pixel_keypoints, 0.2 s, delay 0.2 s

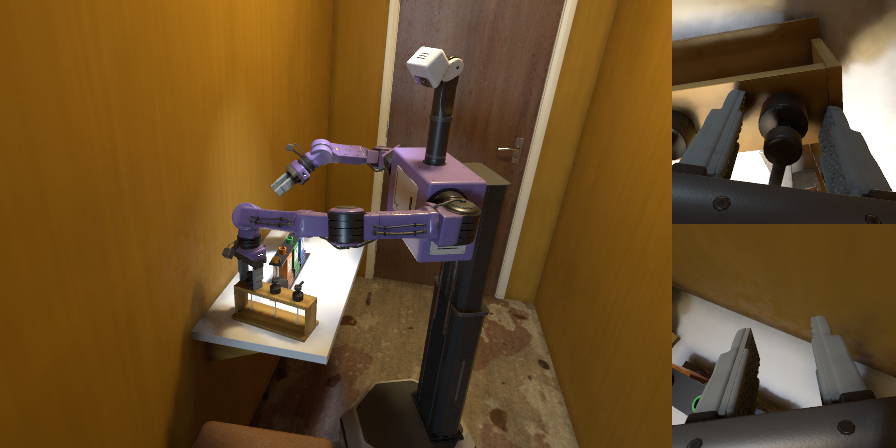R -212 -125 1646, -76 65 -2, -36 -41 84, 40. L -257 170 1379, -5 91 42, -73 -32 60, 56. Base. Camera 879, 5 -90 -43

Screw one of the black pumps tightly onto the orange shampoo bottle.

R466415500 L413530500412580488417585512 B500500500
